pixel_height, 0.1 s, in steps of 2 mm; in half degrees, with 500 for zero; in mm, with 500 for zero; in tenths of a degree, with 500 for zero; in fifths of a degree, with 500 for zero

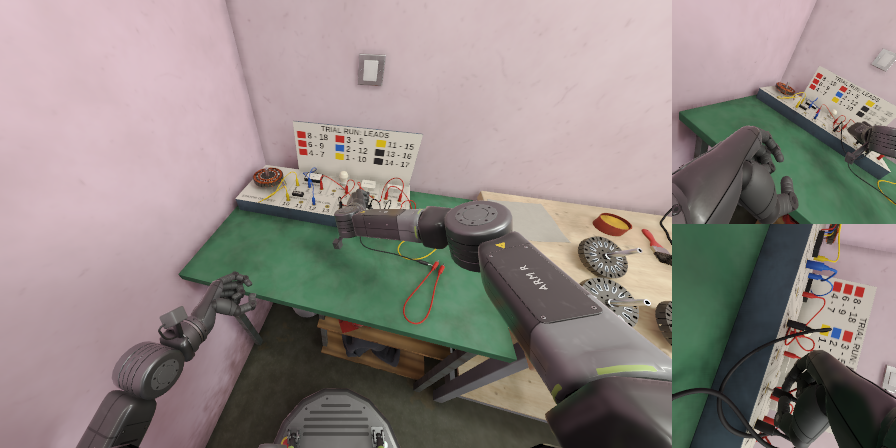R 126 524 604, 77 45 45, -50 -1 86, 0, tips 16 35 106, 18 56 108, 6 45 63, -10 43 56, -22 42 51. L -196 498 269, 77 47 44, 50 0 -87, 11, tips 18 -28 106, 18 -66 108, 7 -43 74, -10 -40 66, -22 -39 59. Base. Head 0 45. Camera 1459, 0 71 70, 100 0 0

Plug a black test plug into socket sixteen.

R370208465500500500499t504524484i506476481m500500501r500500501l500500500 L254289481500500500499t500500500i500500500m500500500r500500500l500501500 B500500500 E500500
